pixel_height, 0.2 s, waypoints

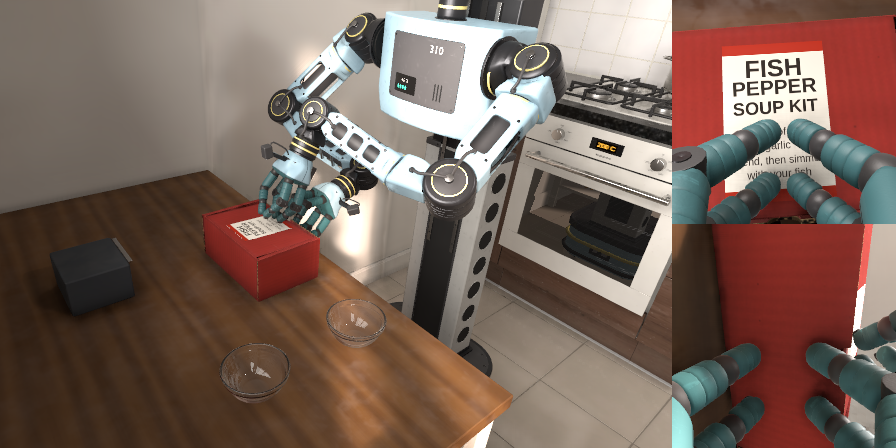R -63 527 950, -70 38 -60, -29 -93 -24, 26, tips 18 -21 132, 19 21 131, -19 21 131, -19 -20 131. L -106 472 903, -41 86 -29, -58 1 82, 3, tips 19 9 131, 19 -10 131, -19 -10 131, -19 10 131. Base. Camera 588, 3 48 88, 100 -6 0

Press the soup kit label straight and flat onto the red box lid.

R292214072501505499500t500501499i500500499m500500500r500500499 L273202140500500500518t500513500i500487500m500483501r500518501 B500500500
